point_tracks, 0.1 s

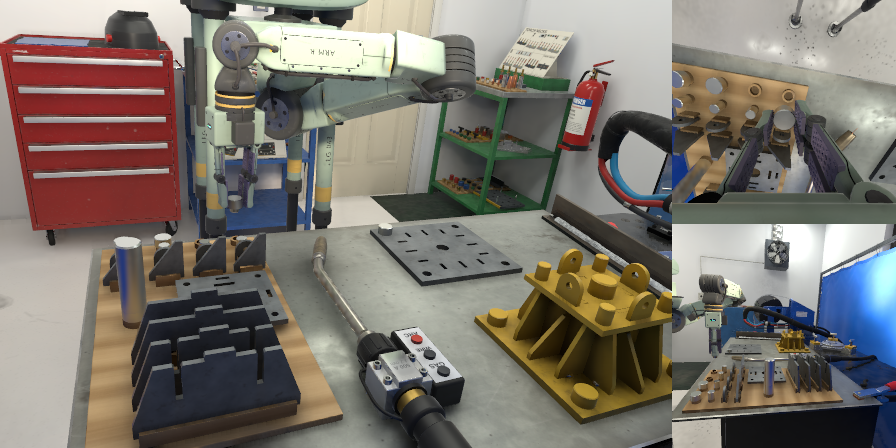R -175 -50 861, -9 92 39, 86 -13 49, 26. Base. Camera 432, 8 -91 -40
0: (234.1, 124.7, 0.813)
1: (220.4, 195.3, 0.849)
2: (246.2, 192.6, 0.872)
base: (0.000, 0.000, 0.000)

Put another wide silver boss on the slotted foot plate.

0: (269.5, 123.7, 0.826)
1: (262.9, 192.8, 0.868)
2: (272.7, 190.9, 0.880)
